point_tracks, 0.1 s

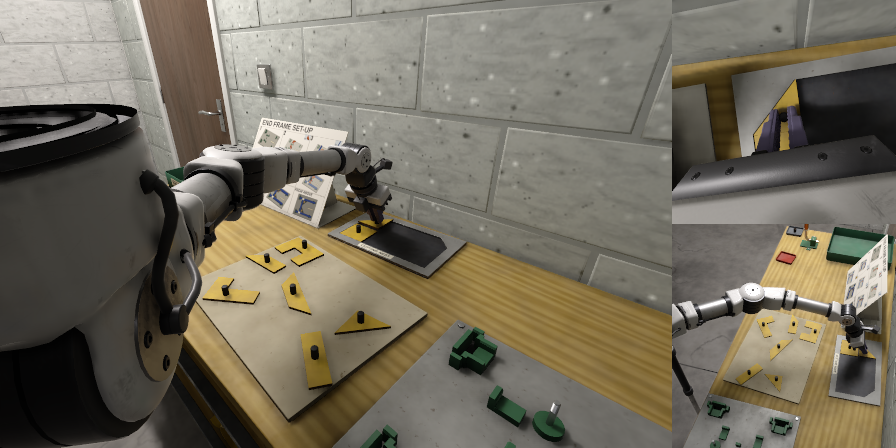R 114 -19 976, 32 61 73, 78 26 -57, 12. Base. Camera 472, -3 -89 -46
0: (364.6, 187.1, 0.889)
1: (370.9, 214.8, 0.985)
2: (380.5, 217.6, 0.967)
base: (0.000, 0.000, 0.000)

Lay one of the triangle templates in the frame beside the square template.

0: (364.6, 188.2, 0.890)
1: (372.7, 216.2, 0.983)
2: (378.7, 218.1, 0.972)
